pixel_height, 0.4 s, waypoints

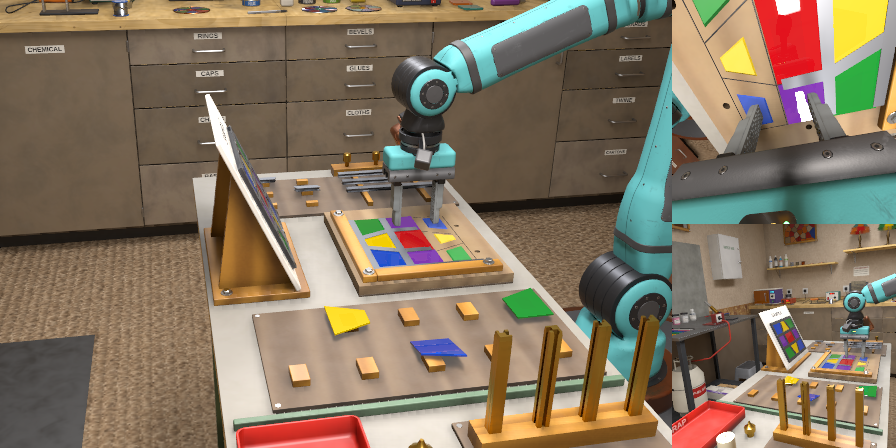R 142 555 1268, 0 100 0, -98 0 -20, 56. Camera 571, 1 41 91, 100 -1 0

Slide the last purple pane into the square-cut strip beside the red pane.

R414212024499499500501
